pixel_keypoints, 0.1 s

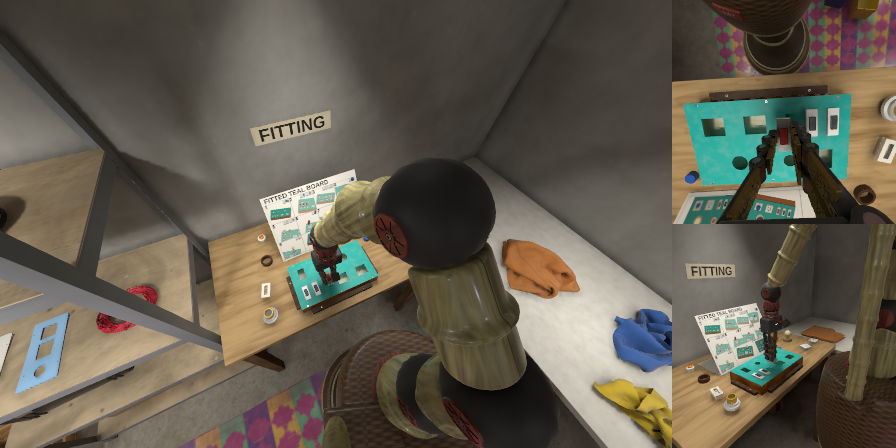R -29 196 844, 1 59 81, -92 32 -23, 21. Base. Camera 908, 0 -60 -80

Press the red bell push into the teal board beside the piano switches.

R487561512492580509485584511 B500500500
